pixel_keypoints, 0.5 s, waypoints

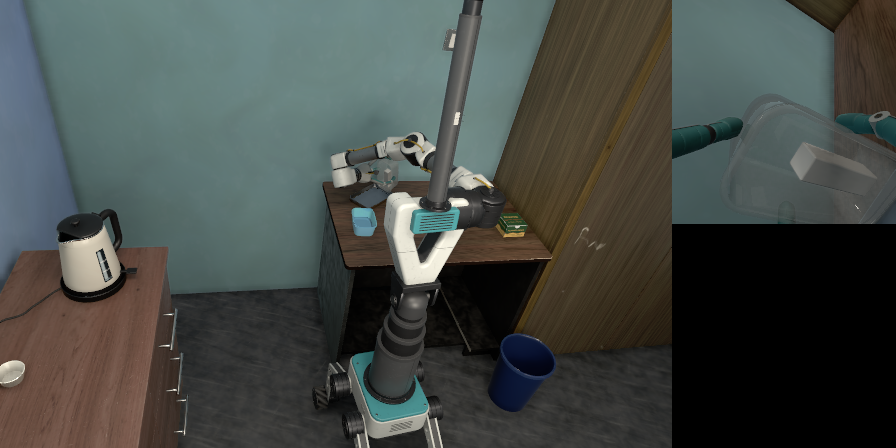R 230 -252 2168, 70 -23 67, -21 84 50, 87, tips 0 -44 200, 45 28 200, -44 28 200. Base. Camera 1213, 10 -80 -60

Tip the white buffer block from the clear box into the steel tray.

R531424500551402499547429497t500519497i479487498m520487498 B500500500
